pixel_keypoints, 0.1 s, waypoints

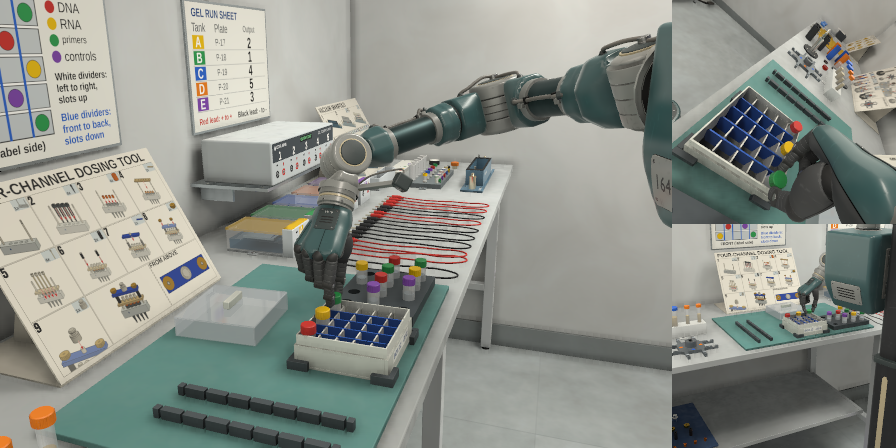R -4 112 910, 1 95 32, -35 31 -89, 11, tips 15 27 124, 16 61 126, 7 45 63, -10 43 56, -22 41 51. Camera 439, -2 -96 -28

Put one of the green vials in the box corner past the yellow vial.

R495496501500597502492610497t500498500i500500500m500500500r500500500l501499501
